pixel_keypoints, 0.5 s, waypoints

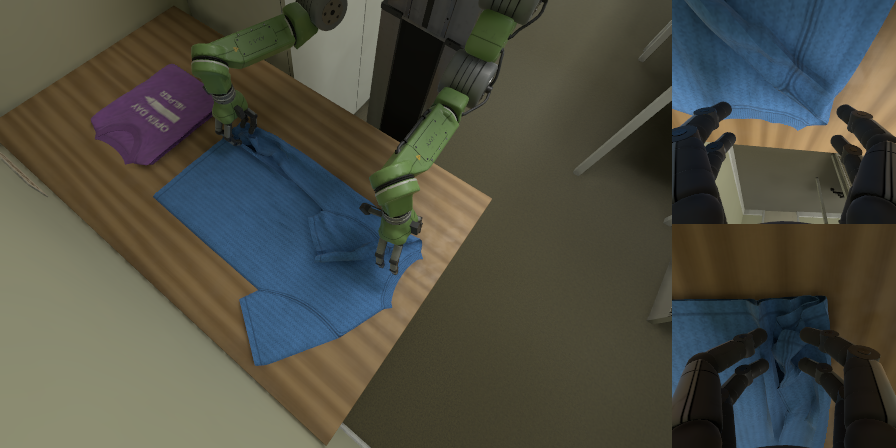R -283 -271 1006, 2 38 92, 63 -72 29, 32, tips 18 -24 146, 18 24 145, -18 23 146, -18 -25 145. L 158 55 835, 20 51 83, 52 -78 35, 107, tips 18 62 147, 18 -62 147, -18 -62 147, -18 62 146. Base. Camera 1576, 1 -41 -91

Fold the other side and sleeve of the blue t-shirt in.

R393315495402363500408356491t500516496i500477493m500477493r500524494 L553500461560511467545560475t500487500i500520500m500521500r500479500 B500500500
